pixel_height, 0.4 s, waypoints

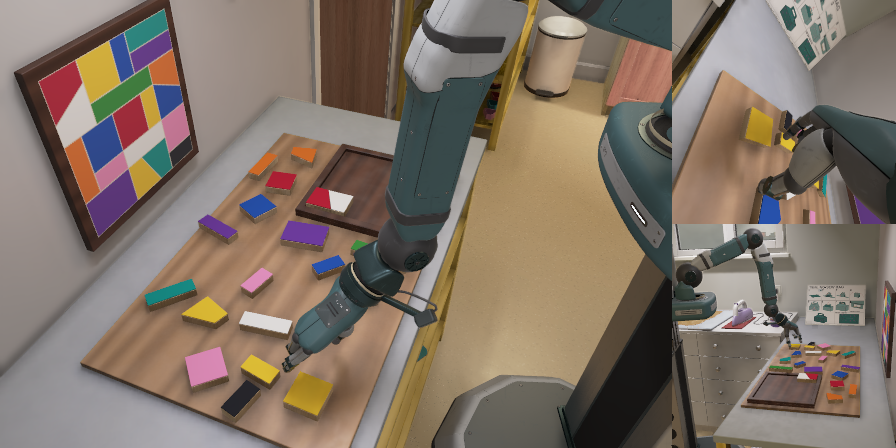R -33 684 485, -20 95 25, -81 -2 -59, 48, tips 15 4 124, 15 89 125, 6 44 74. Base. Camera 746, 0 66 75, 100 0 0

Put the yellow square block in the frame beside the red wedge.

R308384053501489498499i500500500m500500500 B500500500
